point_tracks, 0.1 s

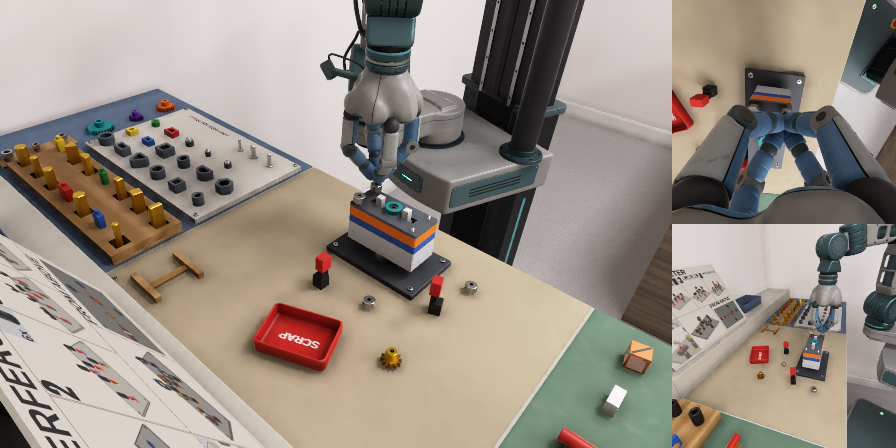R 64 -83 786, -3 80 60, 98 -8 16, 0, tips 0 -9 156, 9 0 156, 0 9 156, -9 0 157. Base. Camera 537, 3 -80 -60
0: (383.3, 94.0, 0.714)
1: (370.3, 169.1, 0.784)
2: (383.0, 168.3, 0.788)
3: (0.000, -0.009, 0.156)
4: (0.009, 0.000, 0.156)
5: (0.000, 0.009, 0.156)
6: (-0.009, 0.000, 0.157)
base: (0.000, 0.000, 0.000)

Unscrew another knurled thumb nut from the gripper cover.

0: (383.9, 94.9, 0.715)
1: (370.3, 168.0, 0.789)
2: (382.8, 170.7, 0.784)
3: (0.000, 0.018, 0.135)
4: (-0.031, 0.000, 0.121)
5: (0.000, -0.030, 0.122)
6: (0.033, 0.000, 0.121)
